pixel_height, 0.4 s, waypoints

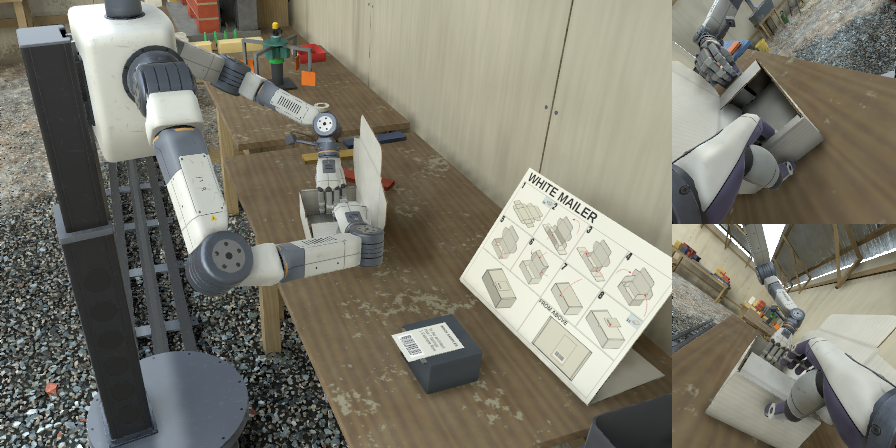R 17 791 1276, -11 78 62, -14 -63 77, 63, tips 15 6 125, 21 82 126, 4 85 126, -12 82 122, -28 83 110. L -25 864 1507, 0 100 -1, -6 1 100, 3, tips 15 -33 123, 20 -52 125, 4 -51 124, -12 -57 120, -27 -49 109. Base. Camera 883, 0 52 86, 100 -1 0

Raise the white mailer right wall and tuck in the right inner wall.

R339233083481500497491t500506499i500497499m500496499r500495500l500497500 L323208019500500500497t502474489i499519490m500508496l500500500 B500500500
